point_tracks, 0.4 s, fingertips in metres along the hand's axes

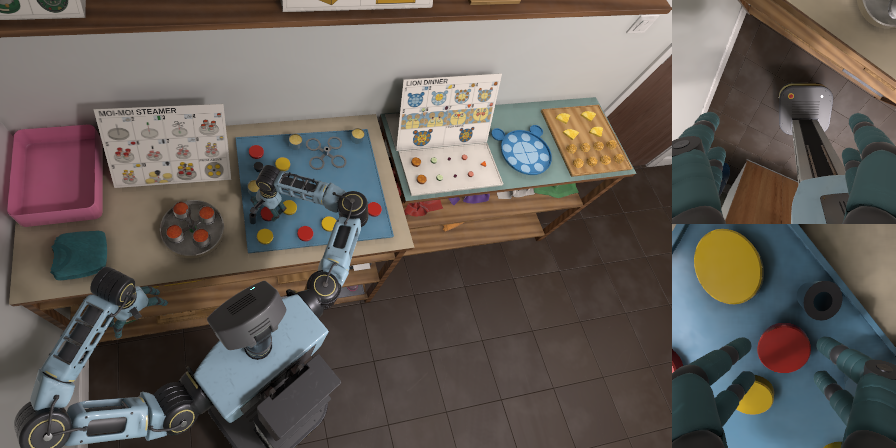R -247 -53 1732, -13 43 89, -81 -56 15, 58, tips 18 -37 131, 19 37 131, -19 37 131, -19 -37 131. L -514 229 1221, -14 43 89, 74 -55 38, 112, tips 19 66 131, 19 -66 131, -19 -66 131, -19 66 131. Base. Camera 1607, 14 -43 -89
0: (267.7, 192.6, 1.625)
1: (276.0, 214.4, 1.726)
2: (259.2, 202.6, 1.738)
3 thumb: (0.018, -0.037, 0.131)
4 index: (0.019, 0.037, 0.131)
5 middle: (-0.019, 0.037, 0.131)
6 ring: (-0.019, -0.037, 0.131)
10: (124.3, 298.3, 1.114)
11: (159.0, 296.2, 1.246)
12: (112.9, 327.8, 1.196)
13 thumb: (0.019, 0.066, 0.131)
14 index: (0.019, -0.066, 0.131)
15 middle: (-0.019, -0.066, 0.131)
16 ring: (-0.019, 0.066, 0.131)
base: (0.000, 0.000, 0.000)

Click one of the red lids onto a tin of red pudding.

0: (267.9, 196.1, 1.646)
1: (276.0, 217.4, 1.747)
2: (259.4, 205.6, 1.759)
4 index: (0.019, 0.038, 0.131)
6 ring: (-0.019, -0.037, 0.132)
10: (124.3, 298.4, 1.114)
11: (159.0, 296.2, 1.246)
12: (113.0, 327.9, 1.196)
